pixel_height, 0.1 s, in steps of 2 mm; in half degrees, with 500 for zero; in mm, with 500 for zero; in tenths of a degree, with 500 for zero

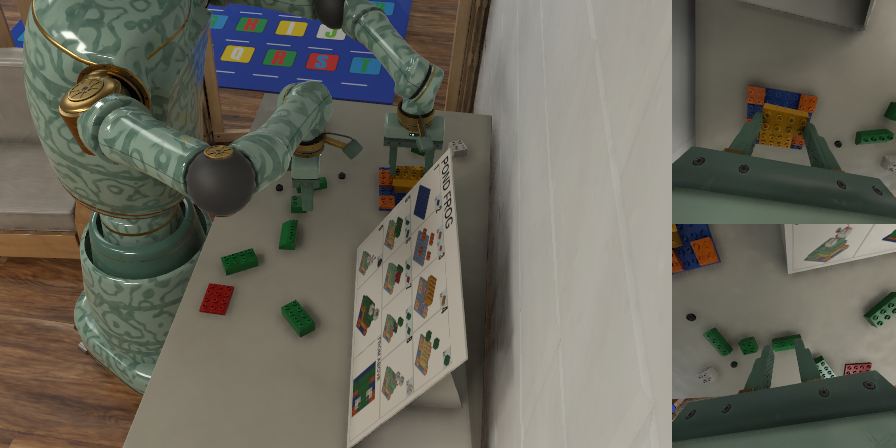R -53 939 990, 0 100 -1, -1 -1 -100, 30. L 147 962 1095, 0 100 0, -100 0 10, 57. Base. Camera 1790, 0 71 70, 100 0 0

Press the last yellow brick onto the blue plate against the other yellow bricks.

R301187415501498500500 L412174406500493499490 B500500500
